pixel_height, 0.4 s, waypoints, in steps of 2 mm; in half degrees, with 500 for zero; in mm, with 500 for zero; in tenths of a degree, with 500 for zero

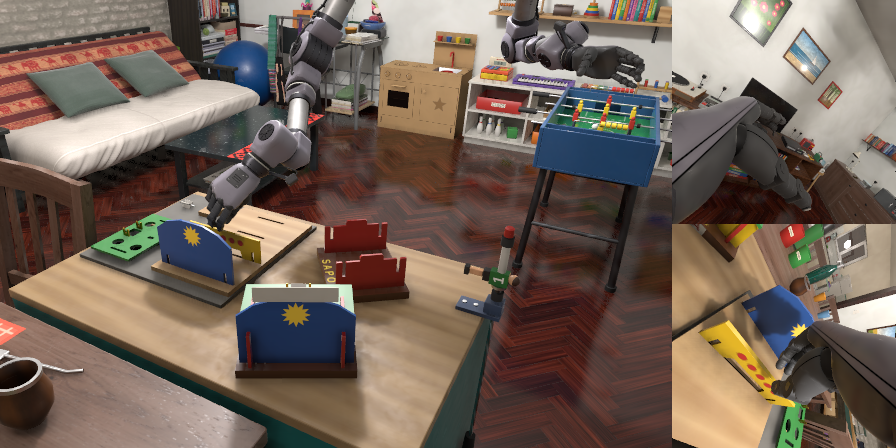R -247 561 1080, -43 87 23, -46 0 -89, 17, tips 15 31 125, 22 63 125, 5 63 126, -11 40 66, -27 38 59. L 618 230 1220, -25 18 -95, -93 21 29, 96, tips 15 12 123, 26 -105 124, 5 -106 125, -16 -106 122, -40 -102 103. Base. Camera 1443, 1 46 89, 100 -2 0

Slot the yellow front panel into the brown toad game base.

R224236421499500500500t500500500i500500500m500500500r500500500l500500500 L608068606t500500500 B500500500
